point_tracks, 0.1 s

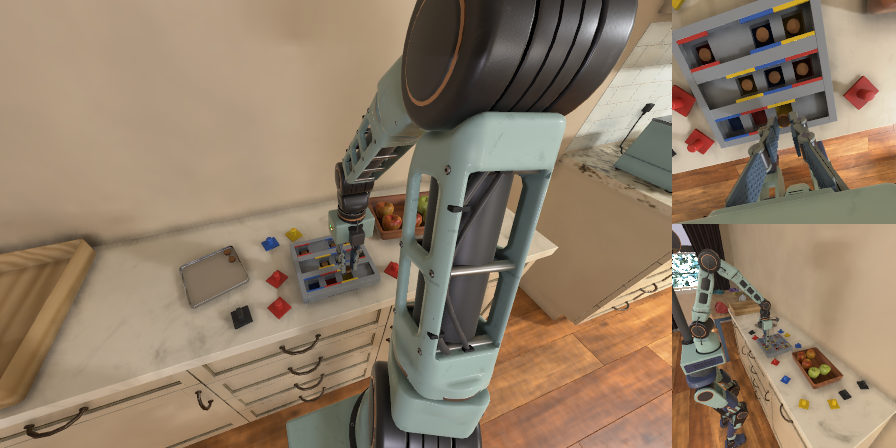R 33 111 692, -1 73 68, 95 -20 23, 19. Base. Camera 637, 0 -73 -68
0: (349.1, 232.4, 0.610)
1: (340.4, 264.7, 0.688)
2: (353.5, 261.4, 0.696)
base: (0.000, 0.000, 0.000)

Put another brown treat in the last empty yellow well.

0: (348.7, 233.9, 0.615)
1: (341.6, 265.4, 0.693)
2: (352.1, 262.7, 0.700)
